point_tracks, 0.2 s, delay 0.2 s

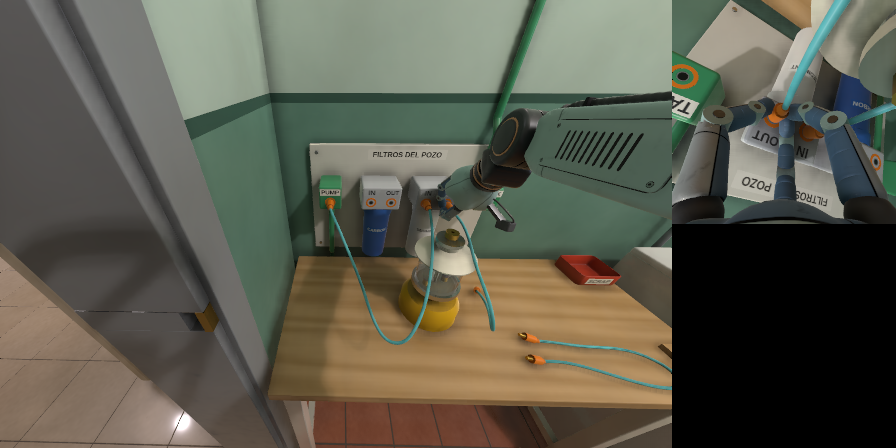R 268 -41 539, 2 27 96, -100 -2 3, 11, tips 0 -20 145, 7 6 145, -8 8 147. Base. Camera 523, 0 -82 -57
0: (475.2, 184.0, 0.423)
1: (453.0, 206.2, 0.538)
2: (439.9, 205.9, 0.539)
3: (0.000, -0.020, 0.145)
4: (0.007, 0.006, 0.145)
5: (-0.008, 0.008, 0.147)
base: (0.000, 0.000, 0.000)

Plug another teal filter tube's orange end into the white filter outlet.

0: (473.5, 183.1, 0.427)
1: (453.3, 205.1, 0.542)
2: (437.1, 204.9, 0.543)
3: (0.000, -0.030, 0.143)
4: (0.006, 0.006, 0.145)
5: (-0.015, 0.003, 0.147)
